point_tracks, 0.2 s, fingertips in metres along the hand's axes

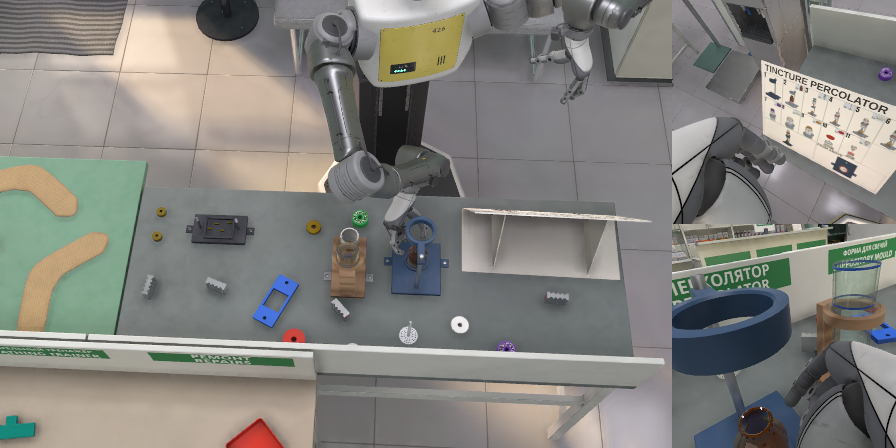R 210 56 2127, 41 80 44, -79 56 -26, 40, tips 13 12 129, 16 90 130, 7 47 80, -11 44 71. L 516 -348 1867, -45 26 86, -71 -68 -17, 104, tips 9 10 133, 25 -112 135, 6 -113 135, -11 -113 131. Base. Camera 2812, -2 -45 -89
0: (395.0, 208.2, 2.074)
1: (419.8, 237.1, 2.135)
2: (403.1, 249.4, 2.119)
3 thumb: (0.013, 0.012, 0.129)
4 index: (0.016, 0.090, 0.130)
5 middle: (0.007, 0.047, 0.080)
6 ring: (-0.011, 0.044, 0.071)
10: (584.5, 56.8, 1.765)
11: (531.4, 60.4, 1.857)
12: (565.5, 96.9, 1.878)
13 thumb: (0.009, 0.010, 0.133)
14 index: (0.025, -0.112, 0.135)
15 middle: (0.006, -0.113, 0.135)
16 ring: (-0.011, -0.113, 0.131)
base: (0.000, 0.000, 0.000)

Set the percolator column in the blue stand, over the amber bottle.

0: (391.6, 199.1, 2.057)
1: (416.6, 228.4, 2.118)
2: (399.7, 240.8, 2.102)
3 thumb: (0.013, 0.012, 0.130)
4 index: (0.016, 0.090, 0.131)
6 ring: (-0.011, 0.043, 0.070)
10: (584.7, 56.8, 1.764)
11: (531.6, 60.4, 1.857)
12: (565.7, 96.9, 1.878)
15 middle: (0.007, -0.113, 0.135)
